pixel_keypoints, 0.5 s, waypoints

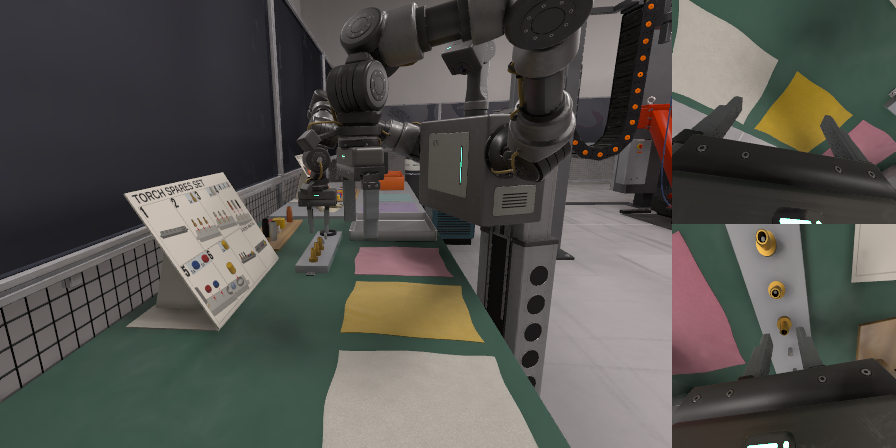R -51 15 1098, 3 97 23, -99 1 10, 34. L 38 -4 599, 3 97 23, -22 -22 95, 110. Base. Camera 349, -3 -97 -23

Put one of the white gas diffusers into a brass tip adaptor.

R477427510487486509470486509 L521384500 B500500500
